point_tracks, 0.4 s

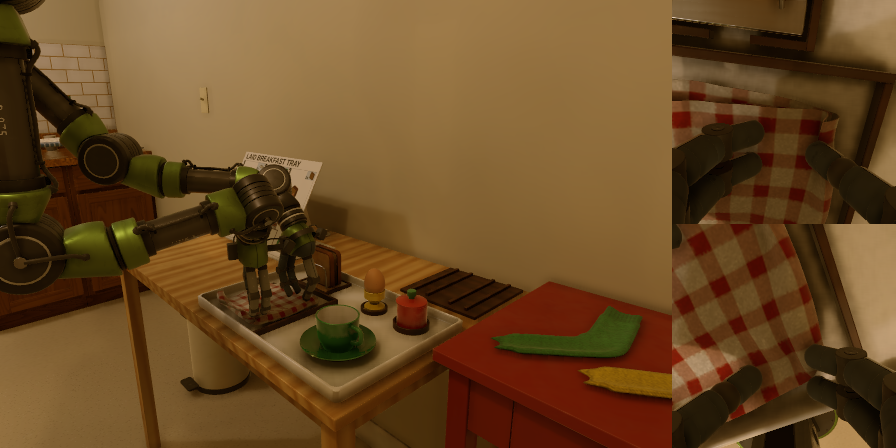R -161 160 915, 2 96 27, 40 24 -88, 28, tips 0 -23 145, 12 22 146, -12 22 146. L -79 146 994, 2 96 27, 68 19 -71, 27, tips 0 23 146, 12 -21 146, -12 -21 146. Base. Camera 1201, -2 -96 -27
0: (250.5, 246.0, 0.882)
1: (251.7, 298.2, 0.936)
2: (257.4, 307.6, 0.894)
3: (0.000, -0.023, 0.145)
4: (0.012, 0.022, 0.146)
5: (-0.012, 0.022, 0.146)
10: (296.2, 237.5, 0.962)
11: (305.3, 293.3, 0.978)
12: (291.9, 287.0, 1.011)
13: (0.000, 0.023, 0.146)
14: (0.012, -0.021, 0.146)
15: (-0.012, -0.021, 0.146)
base: (0.000, 0.000, 0.000)

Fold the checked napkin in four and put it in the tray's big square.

0: (249.9, 247.6, 0.882)
1: (251.2, 299.7, 0.936)
2: (256.9, 309.2, 0.894)
4: (0.012, 0.022, 0.147)
5: (-0.012, 0.023, 0.147)
10: (292.1, 212.5, 0.951)
11: (301.4, 269.2, 0.967)
12: (287.9, 263.7, 1.000)
13: (0.000, 0.024, 0.146)
